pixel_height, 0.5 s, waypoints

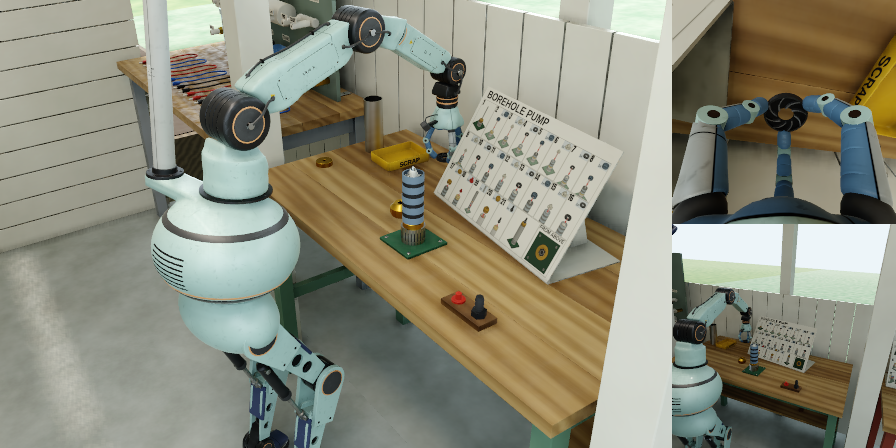R 272 813 1836, 0 100 1, -20 -1 98, 45, tips 0 -29 146, 28 16 146, -26 15 146. Base. Camera 880, -3 49 87, 100 6 0

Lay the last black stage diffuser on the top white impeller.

R424128178500500500485t500509497i488493496m512493496
